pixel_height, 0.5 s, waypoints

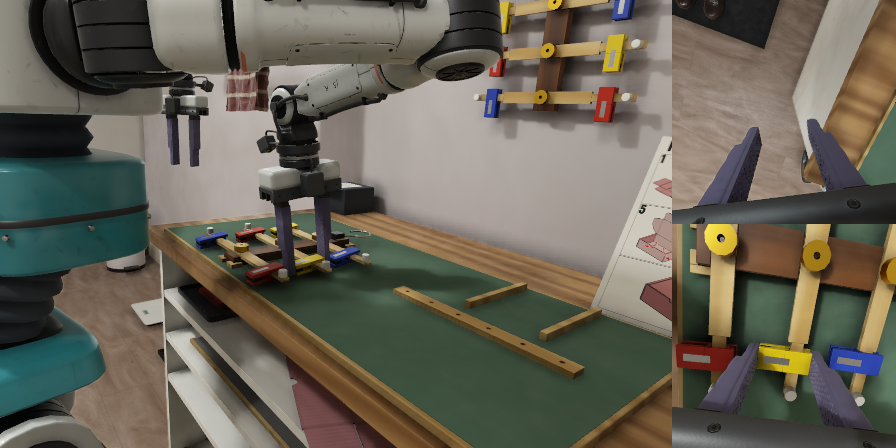R -39 248 753, 9 99 7, 80 -12 58, 58. L -391 140 1223, 0 100 0, 91 0 -42, 54. Base. Camera 279, 1 23 97, 100 -4 0

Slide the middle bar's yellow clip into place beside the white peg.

R308261032495500506497 L184160140 B500500500
